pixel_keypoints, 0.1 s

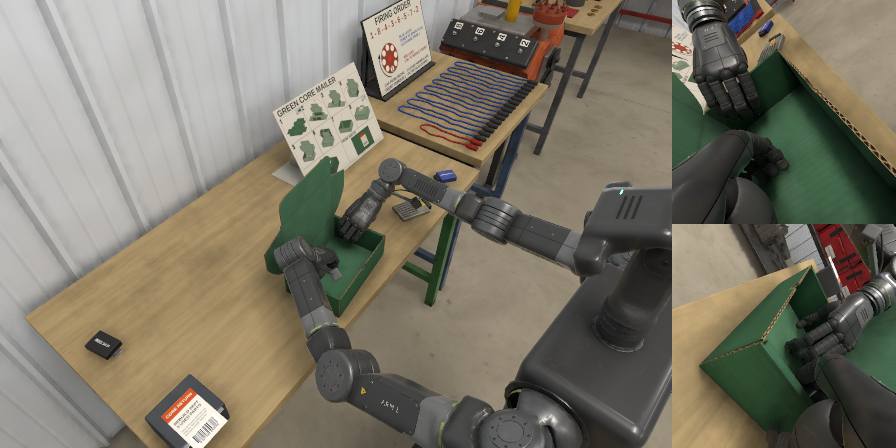R 53 33 1323, -33 54 77, -50 59 -63, 19, tips 15 30 124, 21 64 125, 4 64 125, -12 64 122, -27 67 109. L -30 149 1233, 0 70 72, -51 62 -60, 62, tips 15 -7 124, 20 -84 126, 4 -85 125, -12 -86 122, -27 -88 109. Base. Camera 1796, 0 -71 -71

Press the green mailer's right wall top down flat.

R533480500520507502513521498t500500500i500500500m500500500r500500500l500500500 L487544509480602507496573508t500499500i501497500m500498500r500500500l500500500 B500500500
